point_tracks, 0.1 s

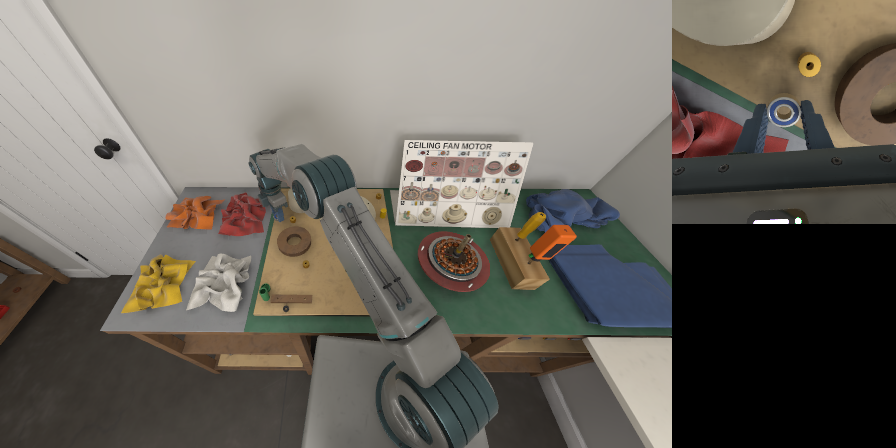R -210 -34 895, 0 64 77, 60 61 -51, 34. Base. Camera 716, 0 -64 -77
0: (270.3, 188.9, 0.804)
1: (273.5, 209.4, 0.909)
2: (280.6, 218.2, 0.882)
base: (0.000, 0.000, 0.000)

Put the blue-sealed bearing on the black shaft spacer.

0: (269.6, 179.4, 0.772)
1: (273.3, 202.2, 0.876)
2: (279.9, 210.1, 0.851)
